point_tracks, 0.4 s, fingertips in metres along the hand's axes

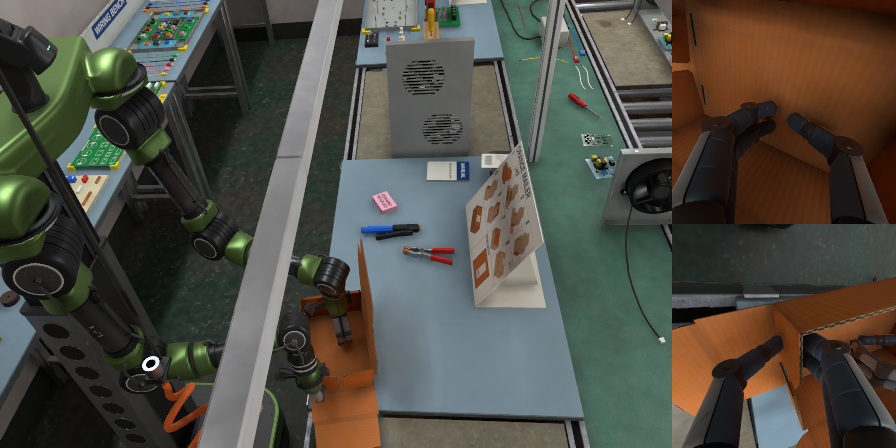R -35 407 1473, 23 46 86, -11 -87 49, 0, tips 0 -8 145, 12 6 148, -12 7 147. L 20 309 1593, 18 91 37, -15 -34 93, 11, tips 0 12 143, 12 -16 146, -12 -16 146. Base. Camera 1342, -11 -72 -69
0: (308.4, 372.8, 1.369)
1: (321.4, 387.9, 1.468)
2: (320.7, 379.9, 1.478)
3 thumb: (0.000, -0.008, 0.145)
4 index: (0.012, 0.006, 0.148)
5 middle: (-0.012, 0.007, 0.147)
10: (334.4, 298.0, 1.549)
11: (341.5, 332.9, 1.608)
12: (343.3, 338.9, 1.579)
13 thumb: (0.000, 0.012, 0.143)
14 index: (0.012, -0.016, 0.146)
15 middle: (-0.012, -0.016, 0.146)
base: (0.000, 0.000, 0.000)

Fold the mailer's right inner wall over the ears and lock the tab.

0: (308.9, 372.4, 1.370)
1: (321.7, 390.3, 1.465)
2: (321.0, 382.4, 1.475)
3 thumb: (0.000, -0.001, 0.142)
4 index: (0.012, -0.002, 0.144)
5 middle: (-0.012, 0.003, 0.144)
10: (332.3, 295.0, 1.517)
11: (340.4, 333.4, 1.564)
12: (341.4, 337.2, 1.543)
13 thumb: (0.000, 0.009, 0.145)
14 index: (0.012, -0.010, 0.146)
15 middle: (-0.012, -0.008, 0.147)
base: (0.000, 0.000, -0.001)
